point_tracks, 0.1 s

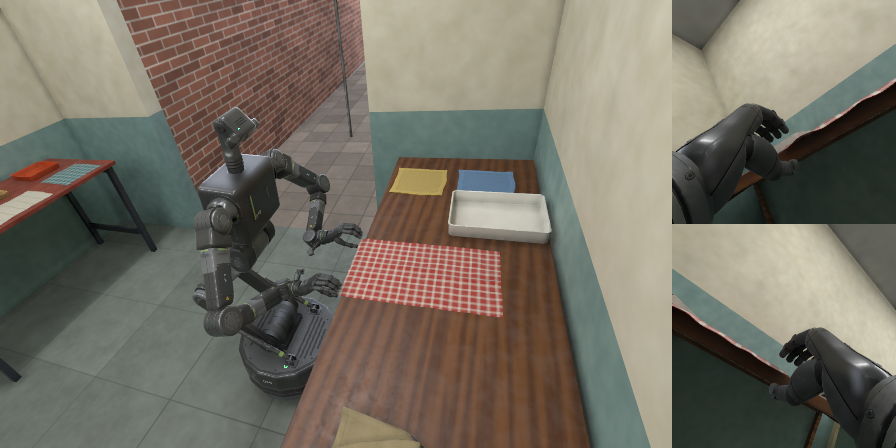R 1 246 1358, 92 37 -10, 21 -72 -66, 45, tips 15 17 124, 21 77 125, 4 76 125, -12 77 122, -27 79 109. L 91 74 1576, 93 36 -9, -22 72 66, 45, tips 15 -17 124, 21 -77 125, 4 -77 125, -13 -77 122, -28 -79 110. Base. Camera 986, -13 -80 -58
0: (305.8, 276.6, 1.370)
1: (333.4, 293.9, 1.379)
2: (337.1, 283.6, 1.336)
3: (0.015, 0.017, 0.124)
4: (0.021, 0.077, 0.125)
5: (0.004, 0.076, 0.125)
6: (-0.012, 0.077, 0.122)
7: (-0.027, 0.079, 0.109)
10: (330.3, 229.9, 1.587)
11: (354.0, 245.0, 1.597)
12: (357.8, 234.8, 1.555)
13: (0.015, -0.017, 0.124)
14: (0.021, -0.077, 0.125)
15: (0.004, -0.077, 0.125)
16: (-0.013, -0.077, 0.122)
17: (-0.028, -0.079, 0.110)
base: (0.000, 0.000, 0.000)

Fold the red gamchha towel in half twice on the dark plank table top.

0: (305.7, 277.4, 1.372)
1: (333.6, 294.2, 1.380)
2: (336.9, 283.8, 1.337)
10: (330.2, 230.4, 1.590)
11: (354.1, 245.2, 1.598)
12: (357.6, 234.9, 1.556)
16: (-0.013, -0.076, 0.122)
